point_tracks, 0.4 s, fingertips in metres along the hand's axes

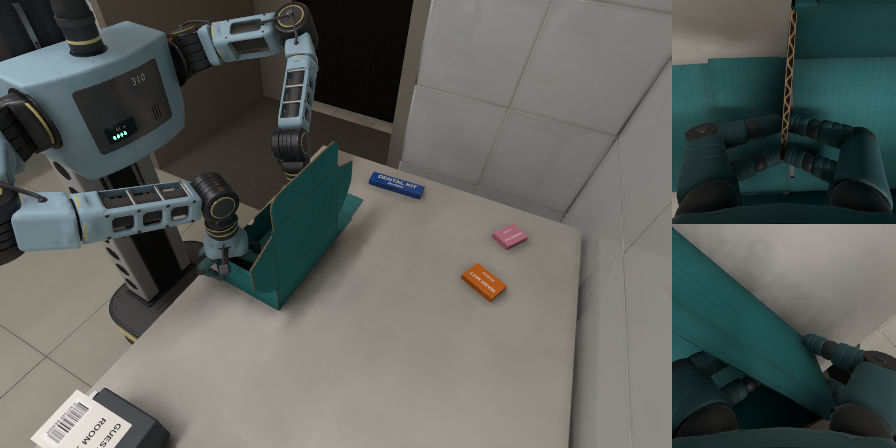R -223 102 819, -5 68 73, -98 12 -17, 39, tips 19 -31 117, 19 24 117, -19 21 115, -19 -20 116. L -57 -1 941, 18 77 61, -53 60 -60, 0, tips 19 6 108, 19 -7 107, -19 -5 108, -19 5 108. Base. Camera 684, 4 -69 -72
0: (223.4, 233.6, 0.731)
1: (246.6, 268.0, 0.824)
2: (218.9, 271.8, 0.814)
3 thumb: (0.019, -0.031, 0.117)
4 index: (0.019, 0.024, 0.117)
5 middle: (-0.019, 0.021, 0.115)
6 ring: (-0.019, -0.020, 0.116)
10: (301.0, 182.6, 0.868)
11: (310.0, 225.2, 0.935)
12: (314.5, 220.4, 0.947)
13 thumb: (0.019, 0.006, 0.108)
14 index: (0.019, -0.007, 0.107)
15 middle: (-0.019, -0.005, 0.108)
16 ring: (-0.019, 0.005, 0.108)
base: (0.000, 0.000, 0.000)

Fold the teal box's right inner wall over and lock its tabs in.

0: (224.1, 239.6, 0.742)
1: (240.8, 273.6, 0.833)
2: (225.3, 275.6, 0.828)
3 thumb: (0.019, -0.017, 0.106)
4 index: (0.019, 0.014, 0.105)
5 middle: (-0.019, 0.013, 0.104)
6 ring: (-0.019, -0.013, 0.104)
10: (301.4, 182.9, 0.868)
11: (310.3, 225.5, 0.935)
12: (314.9, 220.6, 0.947)
13 thumb: (0.019, 0.001, 0.104)
14 index: (0.019, 0.000, 0.103)
15 middle: (-0.019, 0.002, 0.102)
16 ring: (-0.019, -0.002, 0.102)
